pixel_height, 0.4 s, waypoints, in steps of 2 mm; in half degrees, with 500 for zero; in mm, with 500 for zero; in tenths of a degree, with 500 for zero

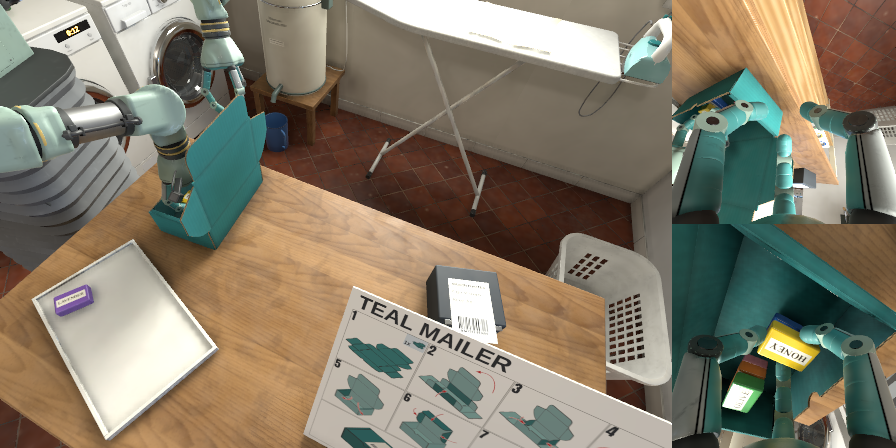R -284 599 486, -1 100 0, -93 0 36, 40, tips 0 -28 146, 24 14 146, -25 13 146. L -229 515 717, 10 93 -35, 33 30 89, 39, tips 0 27 147, 23 -14 146, -24 -13 146. Base. Camera 1466, 4 81 58, 100 -5 0

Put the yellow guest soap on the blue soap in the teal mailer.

R198202429500500500505t500497500i502501501m497502500 L232105476t500501500i500500500m501500500 B500500500
